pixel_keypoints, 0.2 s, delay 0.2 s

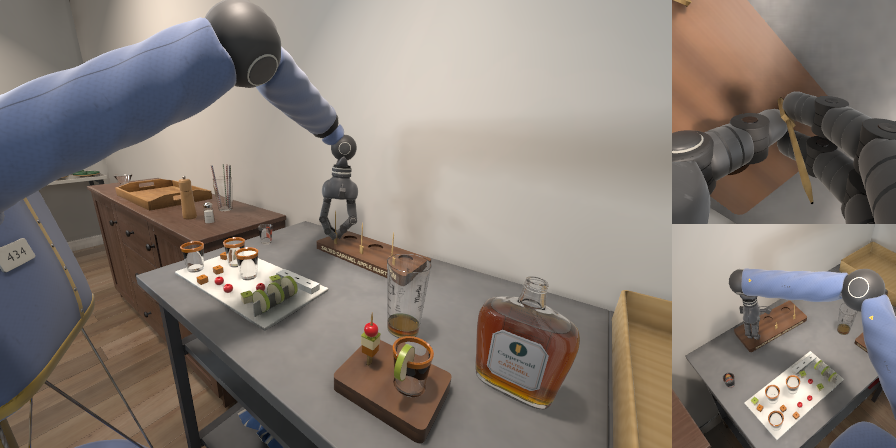R 1 26 986, -8 96 27, -100 -8 -3, 0, tips 0 -9 176, 15 9 178, -15 6 177. Base. Camera 401, 1 -95 -32

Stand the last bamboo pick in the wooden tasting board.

R503460502t500503499i500497499m500500500 B500500500
